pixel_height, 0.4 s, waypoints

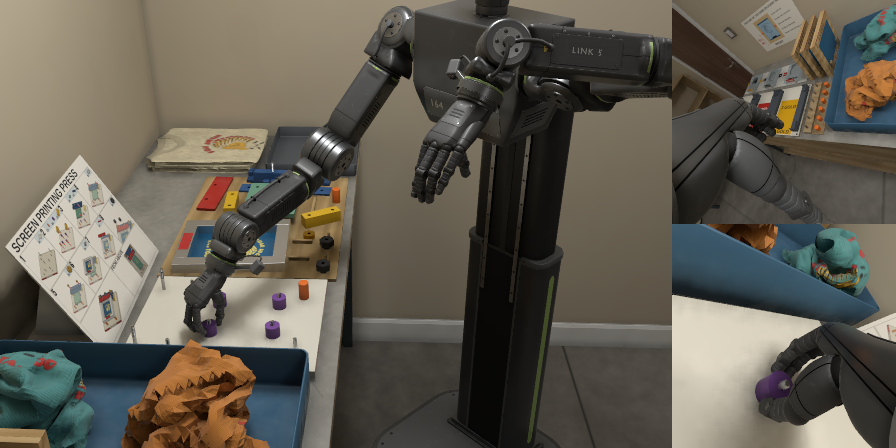R -278 918 1245, 0 100 0, -75 0 -66, 27, tips 14 16 105, 20 54 106, 5 56 105, -8 36 47, -18 35 43. L 142 470 971, 0 100 0, 75 0 66, 81, tips 13 10 103, 18 -89 104, 3 -90 105, -11 -90 102, -24 -88 86. Base. Camera 962, -1 48 88, 100 2 0

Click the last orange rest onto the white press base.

R206311070500500500520t499493500i500514500m500512500r500499505l500498503 L441181492500500500500 B500500500
